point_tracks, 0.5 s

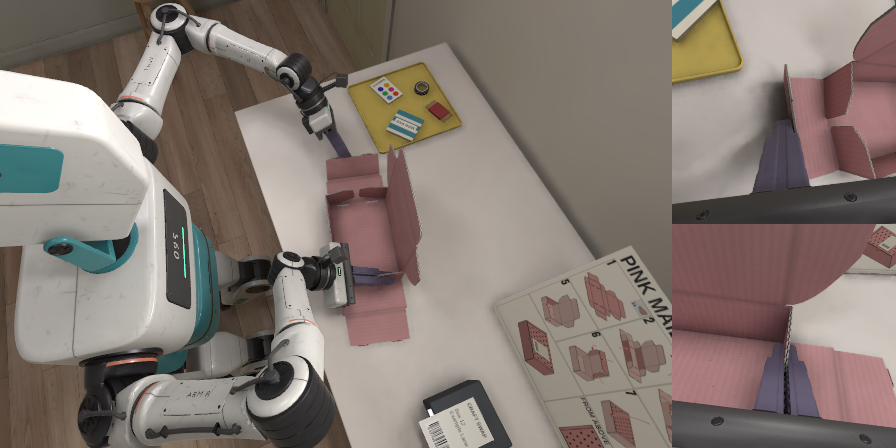R 119 125 855, 83 13 55, 11 92 -38, 2. L 35 -159 959, 48 67 57, 8 61 -79, 0. Base. Camera 863, -4 -38 -93
0: (344.1, 274.5, 0.790)
1: (385.9, 272.6, 0.860)
2: (387.4, 282.1, 0.851)
10: (325.1, 123.1, 0.891)
11: (348.9, 163.2, 0.951)
12: (348.0, 159.5, 0.966)
base: (0.000, 0.000, 0.000)

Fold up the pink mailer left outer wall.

0: (345.6, 275.7, 0.801)
1: (385.3, 273.9, 0.875)
2: (386.9, 283.9, 0.866)
10: (326.0, 124.1, 0.857)
11: (351.5, 169.6, 0.901)
12: (348.8, 158.0, 0.949)
